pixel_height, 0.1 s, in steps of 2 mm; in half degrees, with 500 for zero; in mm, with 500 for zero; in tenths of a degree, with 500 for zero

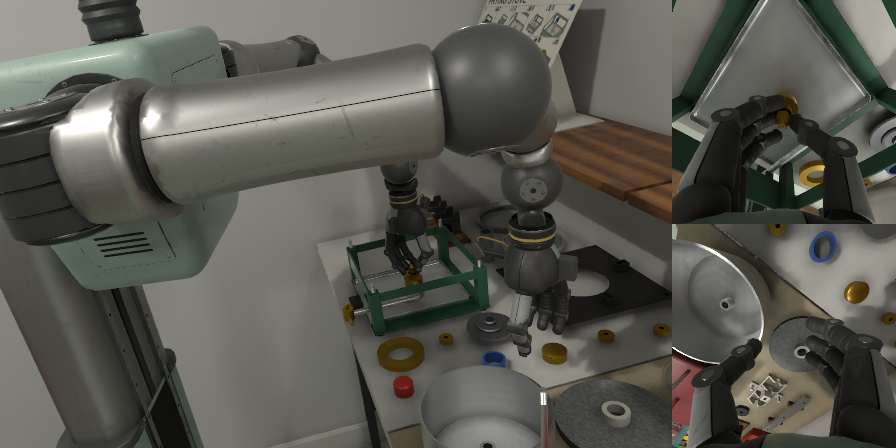R 208 492 660, -1 100 -1, 64 2 77, 49, tips 0 -35 145, 23 32 146, 0 33 146, -23 33 147. L 74 570 1063, 0 100 0, 75 0 -67, 12, tips 0 14 144, 23 -9 145, 0 -16 147, -23 -8 145. Base. Camera 1448, -7 38 92, 99 17 0

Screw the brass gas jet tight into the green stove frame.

R533331478500500500499t500499500i500500500m500500500r500500500 L410264439500554500488t500492497i500500500m500508497r500500500 B500500500
